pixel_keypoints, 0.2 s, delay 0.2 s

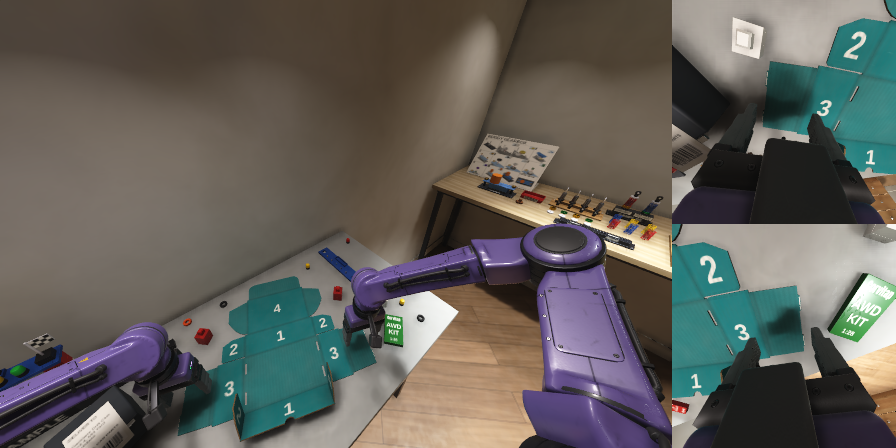R 70 317 639, -4 82 57, 95 -15 28, 74. L -349 396 528, 4 81 59, 95 -21 22, 74. Base. Camera 689, 0 -81 -58

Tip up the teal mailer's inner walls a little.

R529625502509670502539656502 L326718501372738501329761500 B500500500
